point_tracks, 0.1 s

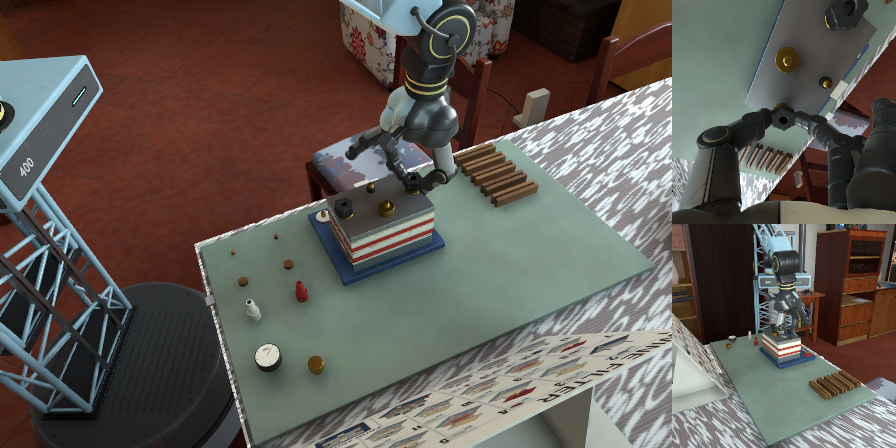R 134 -83 813, 3 64 77, -74 -51 45, 24, tips 0 -26 175, 30 116 164, 0 22 177, -30 112 168. Base. Camera 709, -9 -68 -73
0: (419.7, 119.9, 0.721)
1: (422.2, 181.4, 0.803)
2: (401.7, 169.7, 0.823)
3: (0.000, -0.026, 0.175)
4: (0.030, 0.116, 0.164)
5: (0.000, 0.022, 0.177)
6: (-0.030, 0.112, 0.168)
base: (0.000, 0.000, 0.000)

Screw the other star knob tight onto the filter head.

0: (416.8, 120.6, 0.719)
1: (415.4, 180.6, 0.804)
2: (407.7, 169.4, 0.822)
3: (0.000, -0.002, 0.165)
4: (0.030, 0.108, 0.169)
5: (0.000, -0.011, 0.162)
6: (-0.030, 0.109, 0.170)
